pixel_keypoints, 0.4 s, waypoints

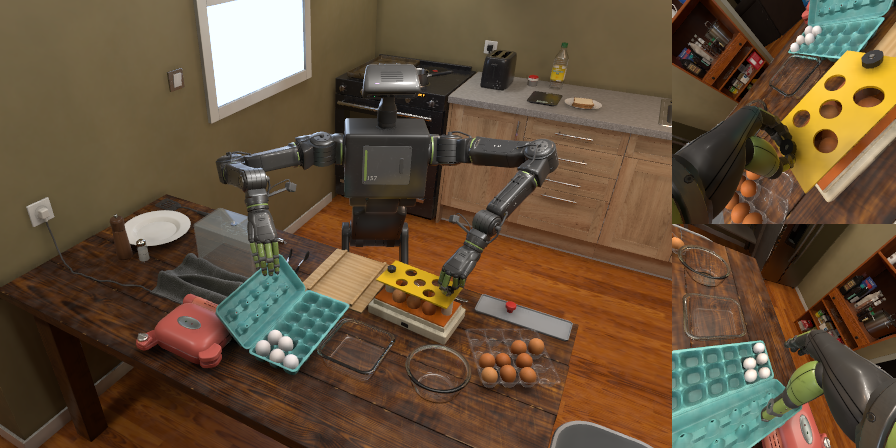R -183 96 1489, 1 86 52, 29 49 -82, 96, tips 15 -12 123, 21 106 124, 4 106 125, -13 107 122, -28 104 102. L 341 192 1588, -2 86 51, 77 -32 56, 19, tips 15 -30 124, 24 -65 125, 6 -64 125, -10 -43 56, -22 -42 51. Base. Camera 1910, 1 -86 -52

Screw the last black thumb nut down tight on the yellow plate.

R431495500 L618546500616595496608596506t502485495i499511497m500504499r500500501l500500500 B500500500
